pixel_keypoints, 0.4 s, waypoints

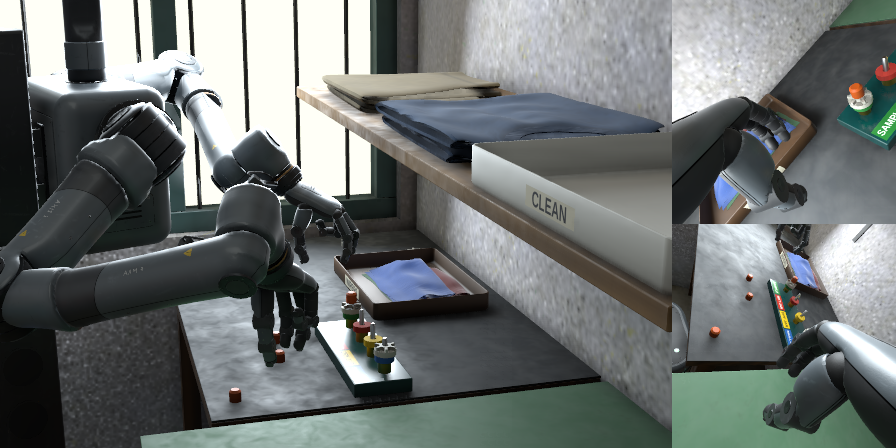R -72 160 1346, 2 97 23, 40 -22 89, 46, tips 16 16 124, 26 78 124, 6 78 124, -13 40 66. L -20 55 1840, 7 97 24, -99 5 9, 56, tips 17 -11 123, 27 -83 124, 6 -83 124, -13 -40 67. Base. Camera 633, -1 -97 -26

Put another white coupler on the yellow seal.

R442549500434692502455669499t500500500i500501500m500501500r500500500 L501429582481520576522517586t500500500i500501501m500500501r500500500 B500500500
